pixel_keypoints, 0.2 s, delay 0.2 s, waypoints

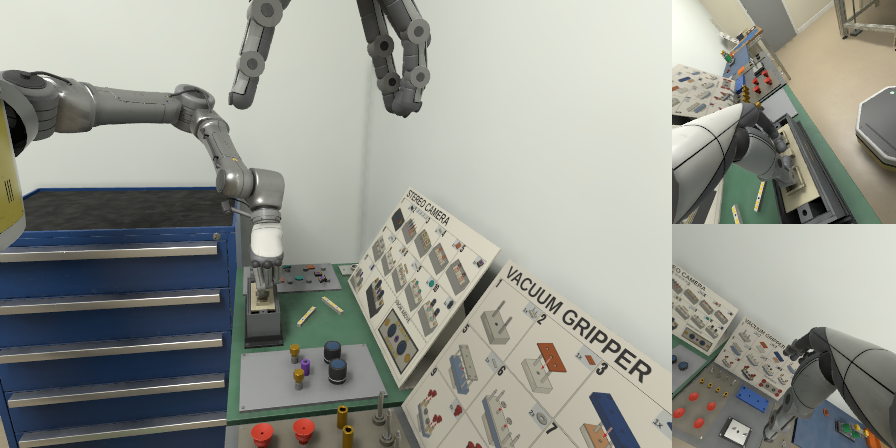R -10 -101 326, -4 95 32, 98 -2 19, 104, tips 9 -10 133, 25 112 135, 7 113 135, -11 113 131. L -162 147 916, -5 93 37, -22 -37 90, 0, tips 18 -40 122, 19 -62 123, 7 -49 67, -11 -47 60. Base. Camera 509, 4 -95 -32

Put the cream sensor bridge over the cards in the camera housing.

R491092500404300500561309500 L424526501t501488495i502512494m500500500r500501500 B501500500
